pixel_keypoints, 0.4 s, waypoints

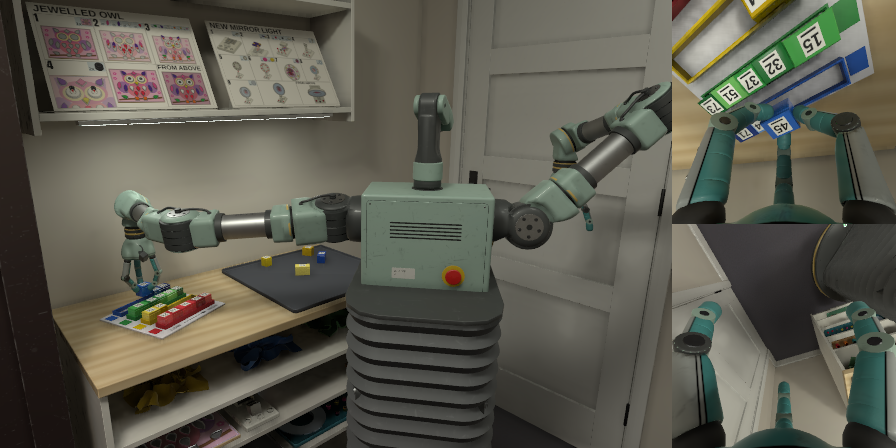R 625 4 1345, 1 97 25, -98 -4 19, 142, tips 0 -82 147, 71 41 147, -71 41 147. L -566 180 1395, 1 97 26, -48 23 -84, 27, tips 0 20 146, 19 -11 146, -20 -11 147. Base. Camera 584, -1 -97 -25

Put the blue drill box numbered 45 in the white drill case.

R724438500750502500689499500 L304544507304604511313599502t500493497i489506495m512505495
